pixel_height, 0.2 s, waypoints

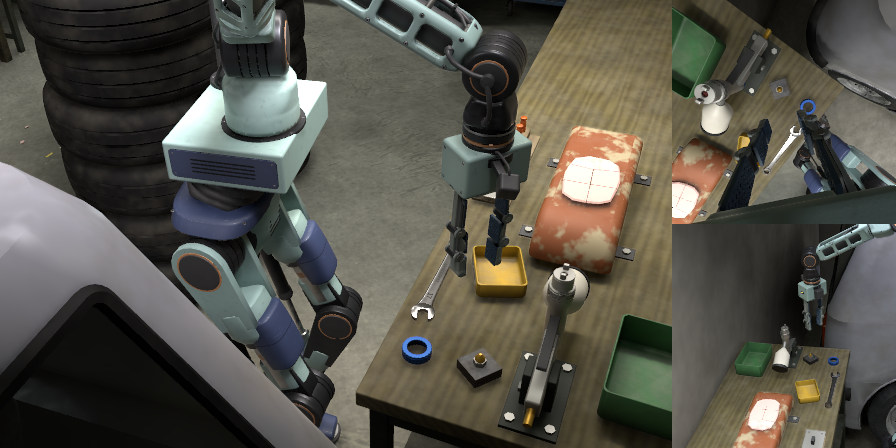R 167 690 821, 0 100 -1, -91 -1 -41, 44. Base. Camera 899, -2 61 79, 100 4 0

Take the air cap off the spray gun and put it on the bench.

R512248225500507500500 B500500500
